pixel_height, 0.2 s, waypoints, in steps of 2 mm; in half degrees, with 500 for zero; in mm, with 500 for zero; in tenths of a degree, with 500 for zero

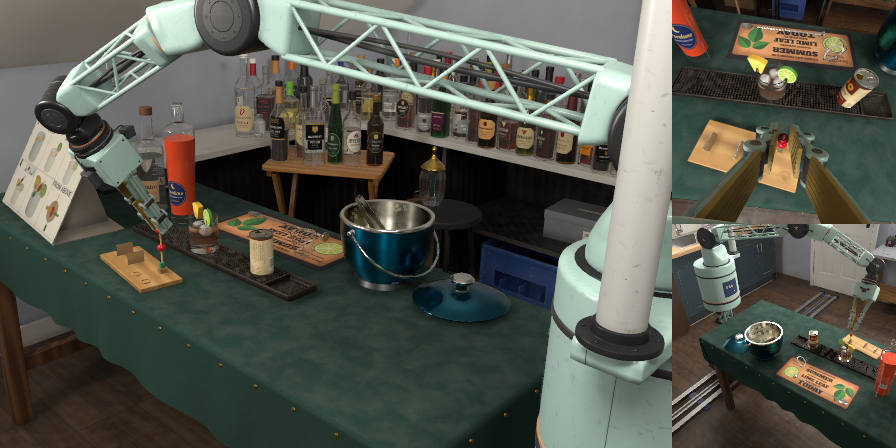R -387 573 1554, 39 84 39, 71 0 -70, 18. Base. Camera 1470, 0 35 94, 100 -1 0

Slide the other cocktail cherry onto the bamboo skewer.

R158229438500500500499 B500500500
